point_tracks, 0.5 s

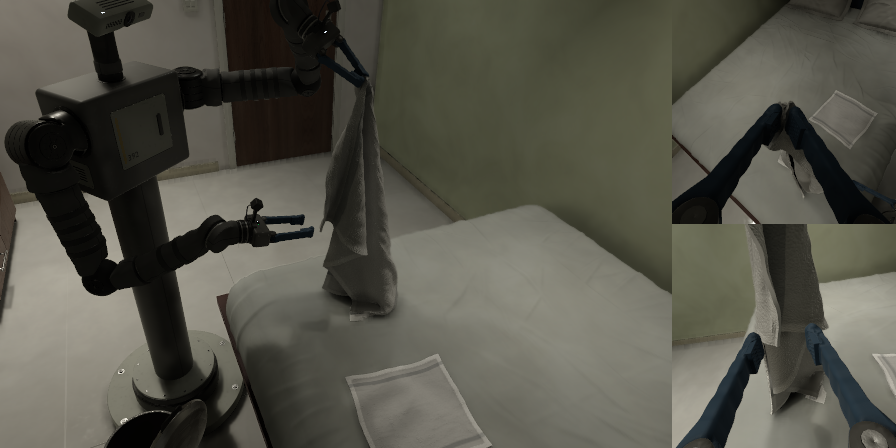R -92 6 1328, 87 -8 48, 45 53 -72, 50. L 63 -369 1188, 72 69 7, -56 64 -52, 5. Camera 1717, 4 -82 -57
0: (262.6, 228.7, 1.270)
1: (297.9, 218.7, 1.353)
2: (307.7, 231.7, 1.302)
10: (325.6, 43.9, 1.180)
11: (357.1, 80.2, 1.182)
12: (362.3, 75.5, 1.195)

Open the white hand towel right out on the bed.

0: (262.6, 228.6, 1.270)
1: (297.9, 218.6, 1.353)
2: (307.7, 231.7, 1.302)
10: (325.6, 43.7, 1.180)
11: (357.5, 79.5, 1.183)
12: (361.8, 75.8, 1.193)
